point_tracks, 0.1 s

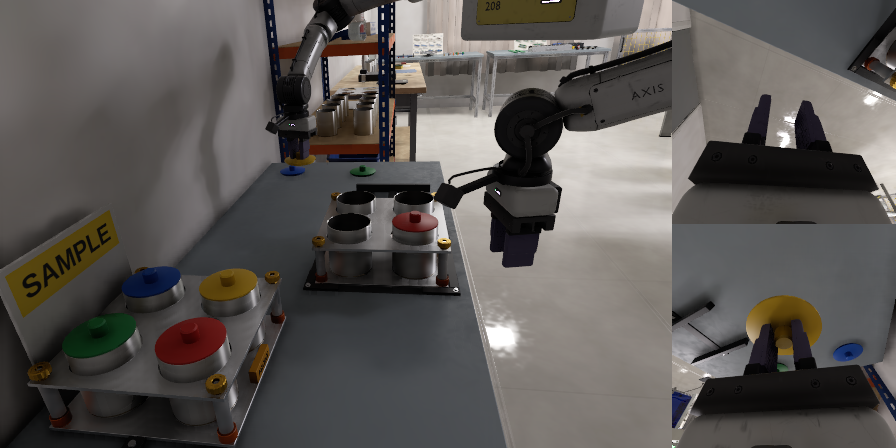R -103 -199 1213, 5 90 43, -91 -13 38, 21. L 239 35 587, 5 91 42, -5 -42 91, 32. Base. Camera 471, -5 -90 -42
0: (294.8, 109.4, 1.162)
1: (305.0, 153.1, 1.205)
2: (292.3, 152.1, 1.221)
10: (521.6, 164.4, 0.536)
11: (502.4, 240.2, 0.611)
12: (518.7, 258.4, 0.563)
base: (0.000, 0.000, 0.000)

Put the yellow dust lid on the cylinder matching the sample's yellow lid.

0: (311.1, 110.6, 1.111)
1: (320.0, 156.1, 1.155)
2: (309.2, 155.3, 1.168)
10: (521.7, 164.3, 0.536)
11: (502.5, 240.1, 0.611)
12: (518.8, 258.3, 0.563)
